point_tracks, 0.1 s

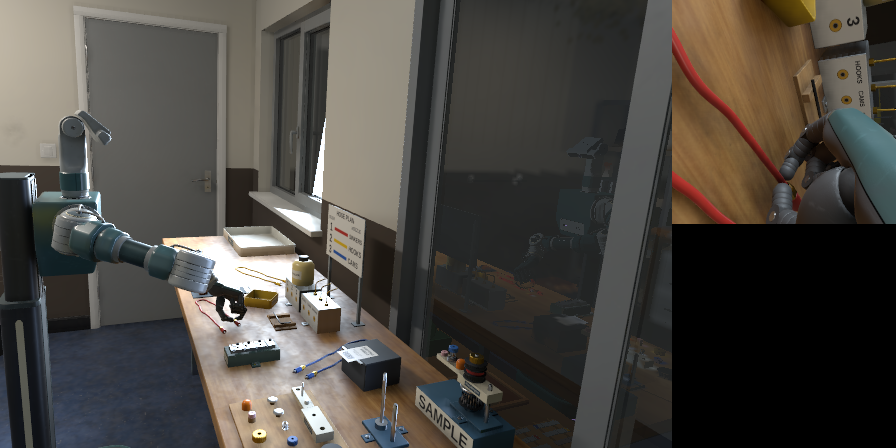R -321 313 1534, 26 92 -29, 84 -6 54, 0, tips 17 37 107, 19 55 109, 6 44 66, -10 42 59, -21 40 54. Base. Camera 653, 5 -98 -20
0: (226.8, 285.3, 1.569)
1: (231.1, 322.0, 1.529)
2: (237.1, 320.9, 1.540)
3: (0.017, 0.037, 0.107)
4: (0.019, 0.055, 0.109)
5: (0.006, 0.044, 0.066)
6: (-0.010, 0.042, 0.059)
7: (-0.021, 0.040, 0.054)
base: (0.000, 0.000, 0.000)

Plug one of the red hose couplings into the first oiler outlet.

0: (227.0, 280.3, 1.572)
1: (232.3, 316.2, 1.527)
2: (238.3, 315.1, 1.538)
3: (0.018, 0.045, 0.103)
4: (0.020, 0.048, 0.105)
5: (0.006, 0.045, 0.064)
6: (-0.011, 0.043, 0.057)
7: (-0.021, 0.041, 0.053)
